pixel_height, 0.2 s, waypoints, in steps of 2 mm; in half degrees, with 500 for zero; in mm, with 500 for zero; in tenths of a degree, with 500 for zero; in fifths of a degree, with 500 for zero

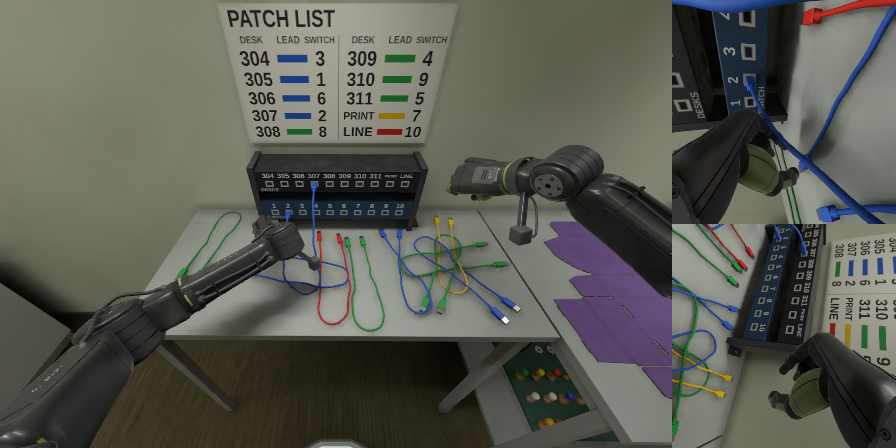R 302 340 485, 33 71 62, -88 0 47, 15, tips 15 25 125, 15 67 126, 6 43 74, -10 40 66, -22 39 60. L -216 512 484, -70 71 11, -14 2 -99, 16, tips 15 -25 124, 15 -68 125, 6 -43 74, -10 -40 66, -21 -39 60. Base. Head 0 42. Camera 1350, 0 67 75, 100 0 0

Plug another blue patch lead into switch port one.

R464193505500500500501t500500500i500501500m500500501r500500501l500500500 L257248414499500499499t500500500i500500500m500500500r500500500l500500500
